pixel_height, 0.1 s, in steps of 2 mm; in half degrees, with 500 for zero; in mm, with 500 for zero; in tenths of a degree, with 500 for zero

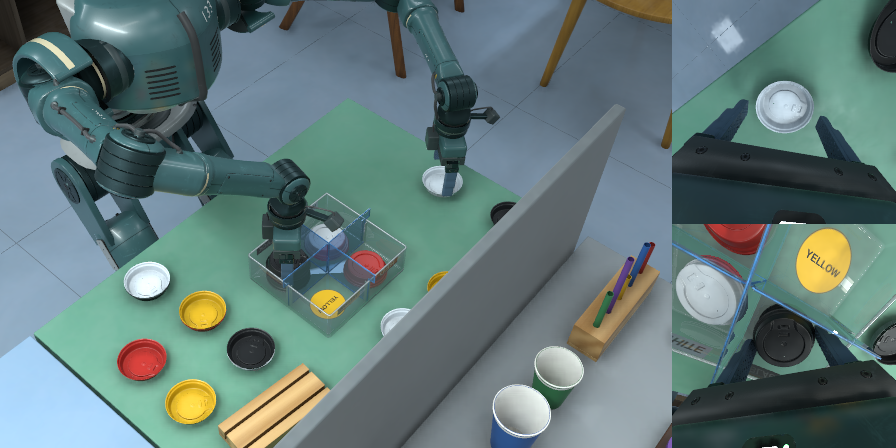R -51 1247 1011, 0 100 -1, 0 -1 -100, 82. L 258 1252 1258, 0 100 0, 8 0 -100, 95. Base. Camera 2072, 2 75 66, 100 -3 0

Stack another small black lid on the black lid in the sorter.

R288268402500500500499 L441176403500500500500 B500500500
